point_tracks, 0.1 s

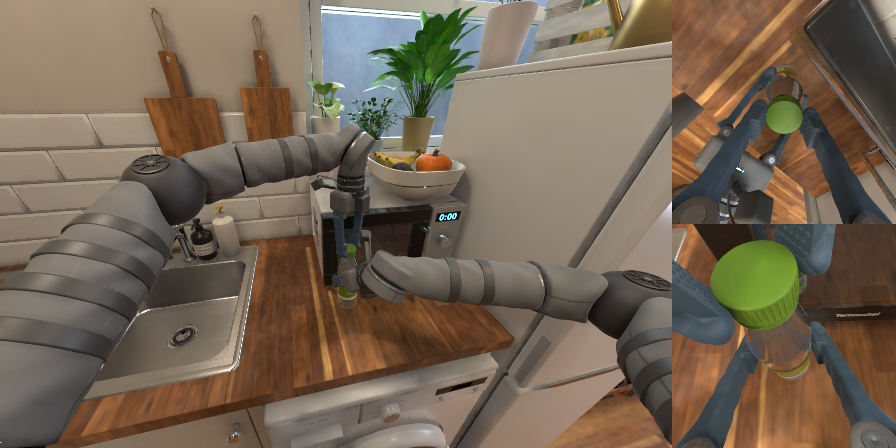R 34 155 642, -25 24 94, 94 -16 30, 56. L 33 60 591, 0 88 48, 64 -37 68, 39. Camera 544, 0 -88 -48
0: (362.3, 276.3, 0.530)
1: (334.5, 280.3, 0.631)
2: (359.1, 274.2, 0.653)
10: (349.0, 203.8, 0.533)
11: (354.1, 240.8, 0.611)
12: (340.7, 250.7, 0.571)

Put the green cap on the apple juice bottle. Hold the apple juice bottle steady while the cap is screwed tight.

0: (363.3, 276.1, 0.530)
1: (329.8, 281.9, 0.625)
2: (363.5, 272.7, 0.659)
10: (349.4, 204.2, 0.534)
11: (357.7, 239.1, 0.620)
12: (337.3, 253.4, 0.562)
